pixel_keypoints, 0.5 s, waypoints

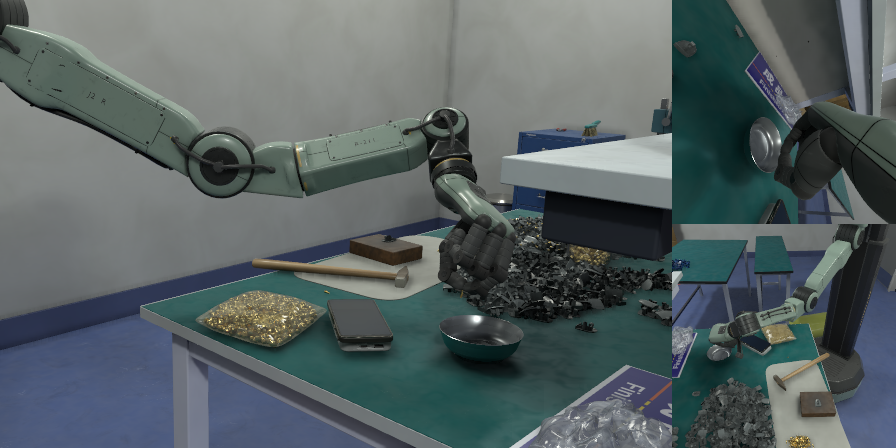R 169 95 947, -36 92 -15, 56 8 -83, 0, tips 22 48 128, 25 64 130, 8 53 78, -14 51 69. Camera 370, 4 -97 -22

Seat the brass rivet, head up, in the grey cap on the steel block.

R620450589597564601606567602t501503498i500497499m500500500r500499500
